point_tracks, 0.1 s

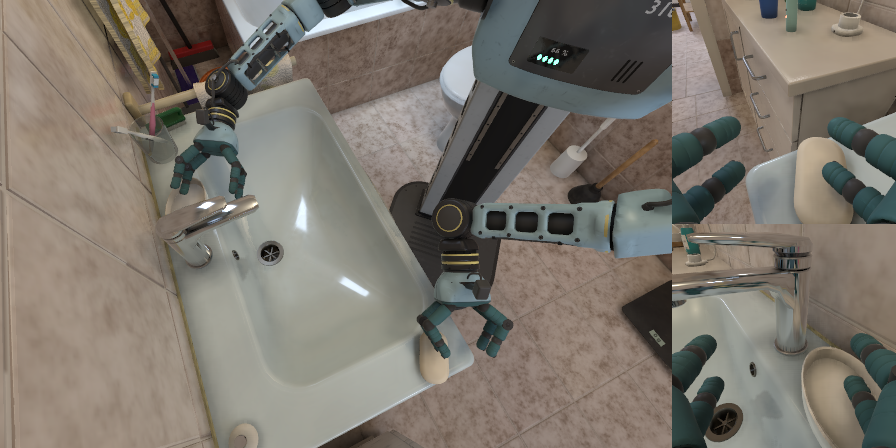R -256 -72 680, -10 97 -22, -99 -9 4, 98, tips 19 -57 131, 19 57 131, -19 57 131, -19 -57 131. L 211 212 559, 2 100 -7, -100 2 -1, 57, tips 19 37 119, 19 -37 119, -19 -37 119, -19 37 119. Camera 651, 1 -45 -89
0: (217.7, 132.2, 0.706)
1: (236.1, 189.5, 0.677)
2: (178.5, 184.3, 0.682)
3: (0.019, -0.057, 0.131)
4: (0.019, 0.057, 0.131)
5: (-0.019, 0.057, 0.131)
6: (-0.019, -0.057, 0.131)
10: (459.8, 278.0, 0.567)
11: (439.8, 352.2, 0.559)
12: (486.5, 351.1, 0.559)
13: (0.019, 0.037, 0.119)
14: (0.019, -0.037, 0.119)
15: (-0.019, -0.037, 0.119)
16: (-0.019, 0.037, 0.119)

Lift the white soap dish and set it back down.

0: (191.2, 127.4, 0.700)
1: (212.0, 185.2, 0.678)
2: (154.1, 181.9, 0.681)
4: (0.019, 0.057, 0.130)
10: (444.9, 269.7, 0.566)
11: (417.6, 341.0, 0.562)
12: (464.7, 344.7, 0.559)
14: (0.019, -0.037, 0.120)
15: (-0.019, -0.037, 0.120)
16: (-0.019, 0.037, 0.120)
